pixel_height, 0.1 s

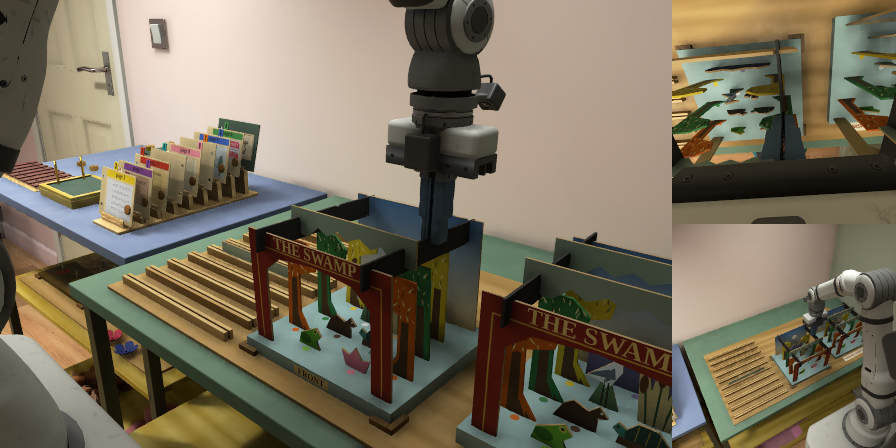R 108 230 606, -3 100 -3, 74 0 -68, 2. Base. Camera 411, 0 34 94, 100 1 0

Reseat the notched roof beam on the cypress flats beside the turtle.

R433228184501500499498
